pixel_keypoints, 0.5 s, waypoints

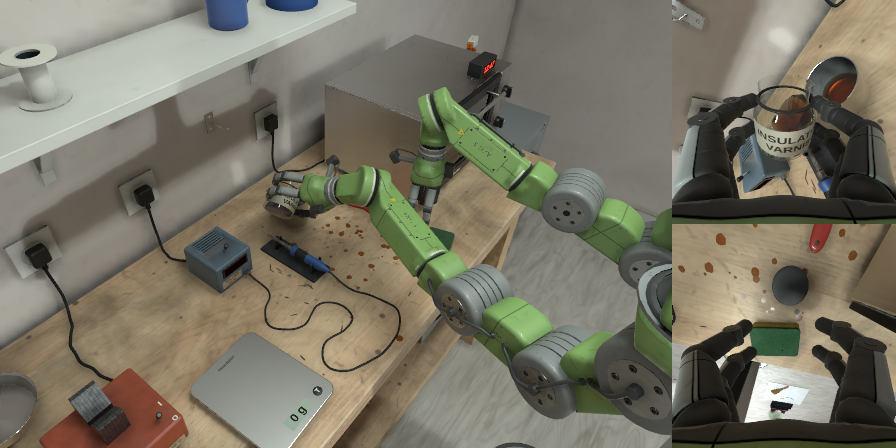R 201 -37 1183, -1 75 66, 35 -62 70, 69, tips 18 -42 146, 18 43 146, -18 43 147, -18 -43 146. L -117 -64 1182, -74 3 67, 62 44 65, 57, tips 18 37 146, 18 -36 146, -18 -39 147, -18 41 146. Camera 865, 1 -75 -67

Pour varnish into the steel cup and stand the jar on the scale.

R592411500580493498589457502t500500500i500500500m500500500r500500500 L481464487458464490436454496t501495499i501509498m501514498r501482497
